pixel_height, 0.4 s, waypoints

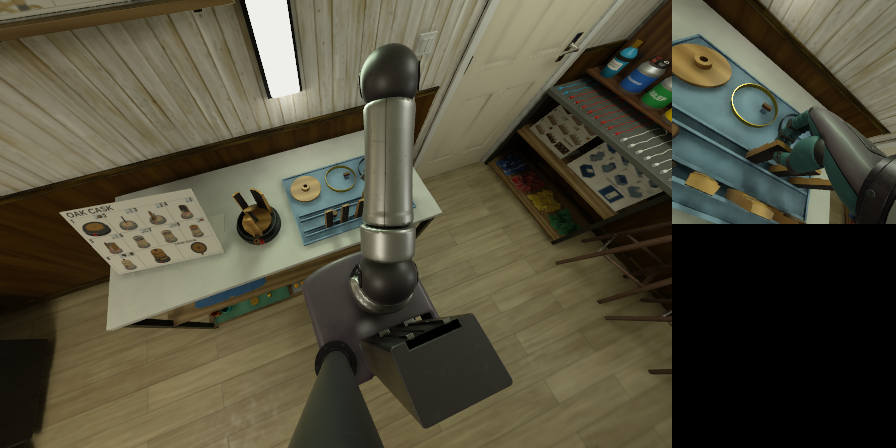R 143 764 568, 0 100 0, -36 0 93, 7, tips 15 35 125, 24 58 126, 7 56 126, -10 41 58, -21 40 53. Base. Camera 919, 0 90 43, 100 0 0

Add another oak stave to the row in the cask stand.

R364170222499472498493t501510497i499496499m499494498r500500500l500501499
